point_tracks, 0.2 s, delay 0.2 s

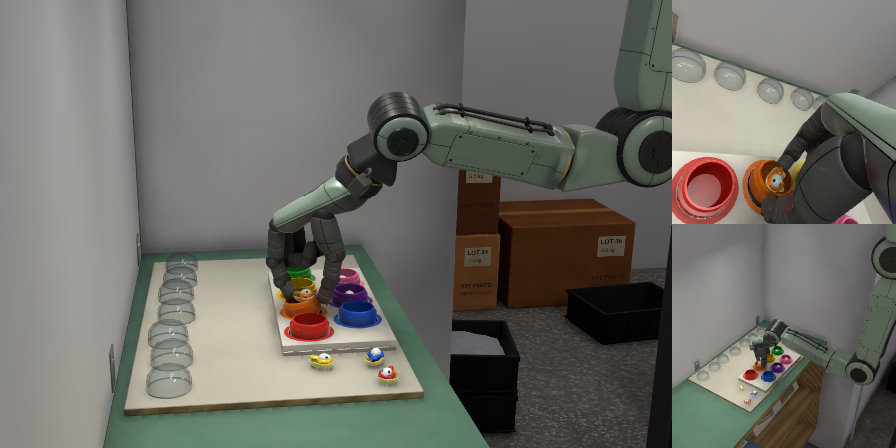R -43 89 1178, 0 96 27, -91 -11 39, 19, tips 19 28 149, 21 80 150, 8 53 85, -13 49 76. Base. Camera 464, 1 -96 -27
0: (303.3, 203.0, 1.146)
1: (316.9, 289.7, 1.171)
2: (291.1, 285.7, 1.186)
3: (0.019, 0.028, 0.149)
4: (0.021, 0.080, 0.150)
5: (0.008, 0.053, 0.085)
6: (-0.013, 0.049, 0.076)
base: (0.000, 0.000, 0.000)

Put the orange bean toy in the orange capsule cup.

0: (303.2, 200.9, 1.145)
1: (317.3, 287.8, 1.170)
2: (290.6, 283.6, 1.185)
3: (0.019, 0.029, 0.149)
4: (0.020, 0.084, 0.151)
